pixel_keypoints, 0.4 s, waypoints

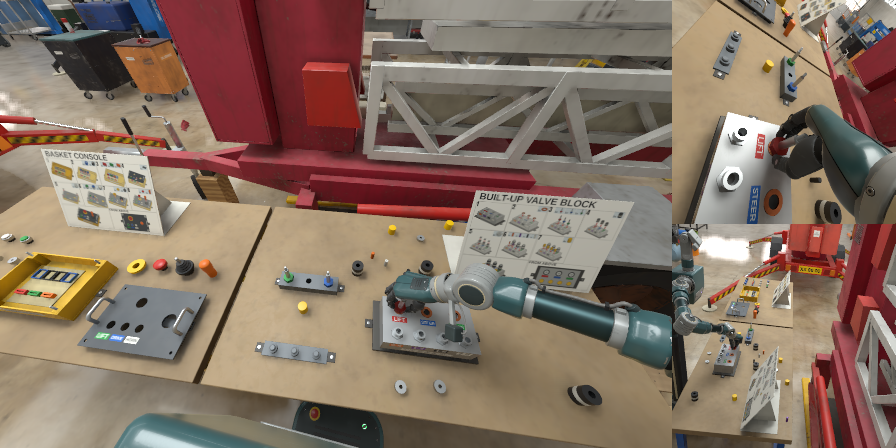R 177 223 611, -1 66 75, -89 -35 30, 23, tips 14 27 124, 24 66 126, 6 64 125, -10 41 57, -22 41 51. Base. Camera 699, 0 -66 -76

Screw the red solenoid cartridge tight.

R574591500572619514554623486t500496500i500503500m500504500r500499501l500499500 B500500500
